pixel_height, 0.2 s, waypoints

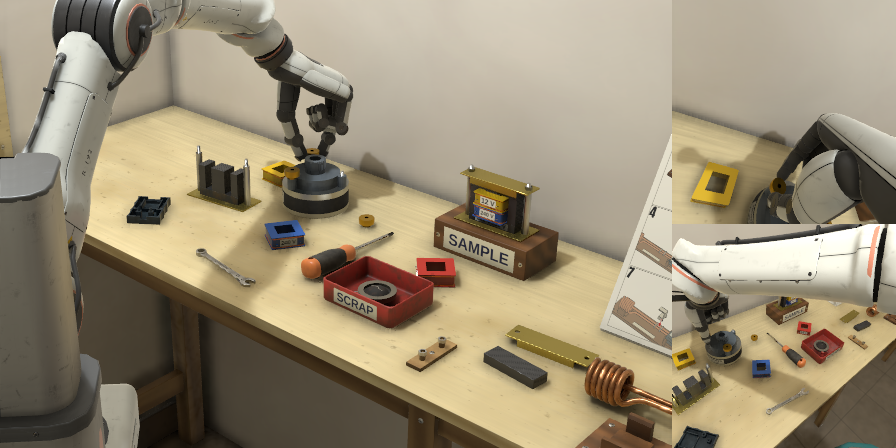R -36 712 1783, -1 100 2, 89 0 46, 8, tips 21 45 176, 22 86 178, 9 62 99, -14 58 88, -30 57 79. Base. Camera 799, 0 43 90, 100 -1 0

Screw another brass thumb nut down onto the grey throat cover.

R311147086498590501492t501511497i502487496m500500492r500502492l500502494 B500500500
